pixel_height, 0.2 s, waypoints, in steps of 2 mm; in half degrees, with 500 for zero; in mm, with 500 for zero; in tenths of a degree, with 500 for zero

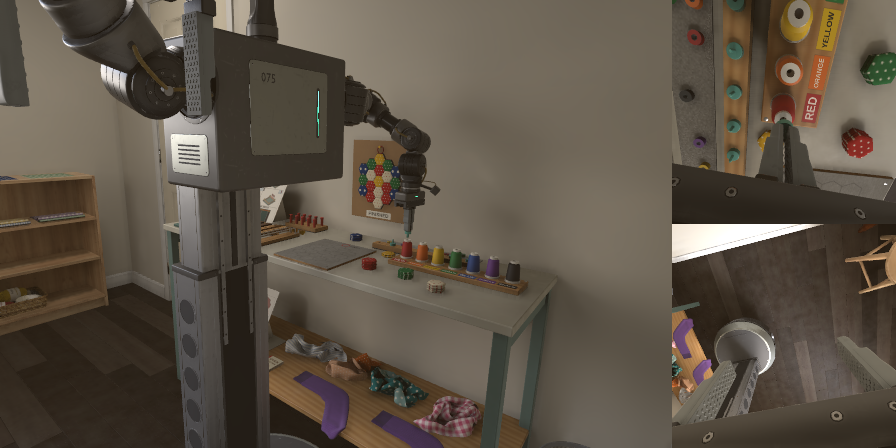R -147 -23 289, 0 100 0, -62 0 -79, 110. L 249 304 1332, -1 100 0, -70 0 -72, 4. Base. Camera 1226, 0 22 98, 100 -2 0

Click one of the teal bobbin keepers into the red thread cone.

R120092625 L407230454500500500496 B500500500
